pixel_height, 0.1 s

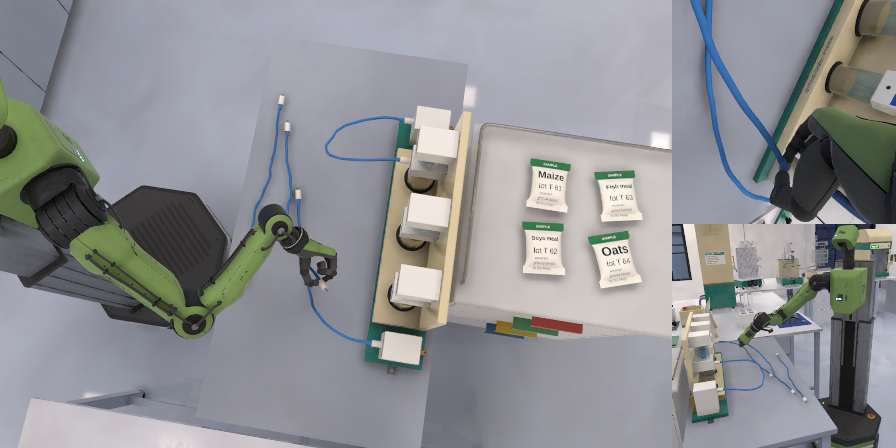R -44 1399 168, 15 47 -87, 78 48 39, 4, tips 18 33 107, 19 58 108, 7 45 63, -10 43 56. Base. Camera 1533, -1 97 22, 100 1 0

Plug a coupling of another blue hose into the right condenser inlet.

R327280147492488512496t502523485i505478483m500500500r500500500 B500500500
